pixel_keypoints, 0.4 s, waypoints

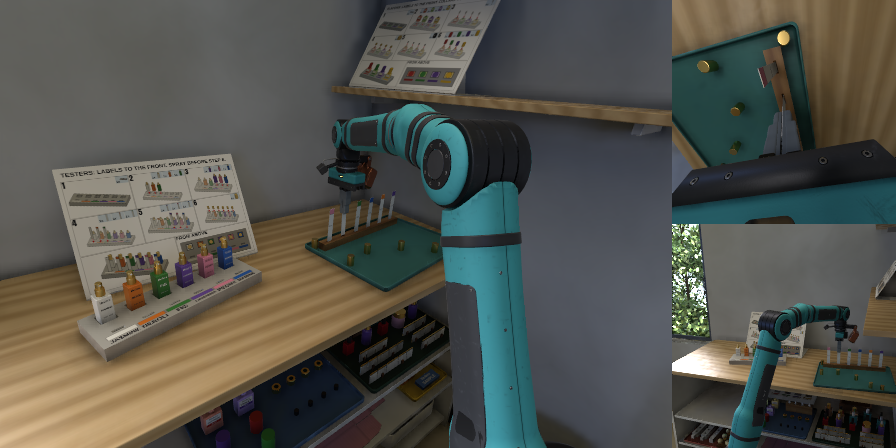R 26 -46 1079, -5 93 38, -70 -30 65, 0. Camera 488, 5 -92 -38

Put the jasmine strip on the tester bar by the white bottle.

R510354440510419444505416444
